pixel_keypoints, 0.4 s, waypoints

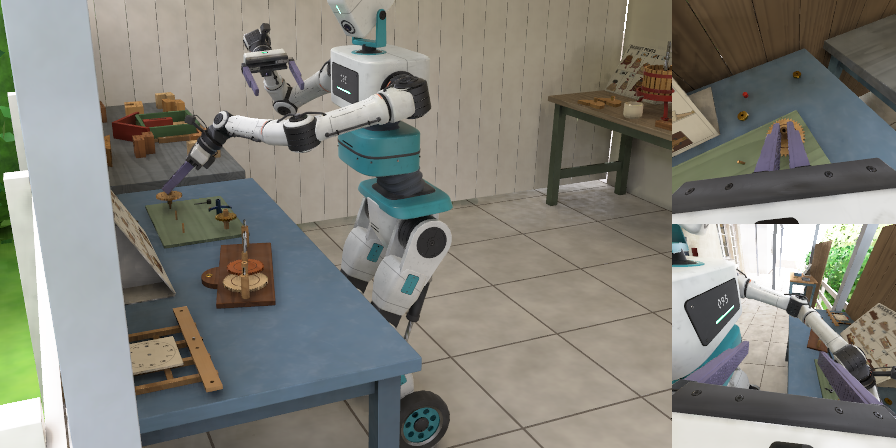R -168 -403 2294, 34 68 -65, -94 18 -30, 128. L -487 -106 2254, -69 68 24, -3 -36 93, 12. Base. Camera 784, -1 -93 -36

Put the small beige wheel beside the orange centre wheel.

R431262500 L363385482336429479336431484
